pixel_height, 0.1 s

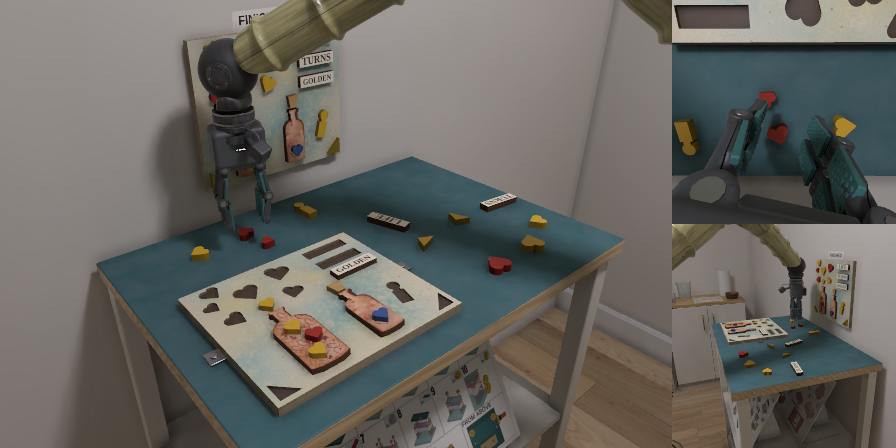R -158 414 818, 1 100 0, -93 1 -36, 47. Base. Camera 477, -1 47 88, 100 2 0

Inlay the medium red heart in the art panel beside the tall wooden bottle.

R243208056500506501500 B500500500
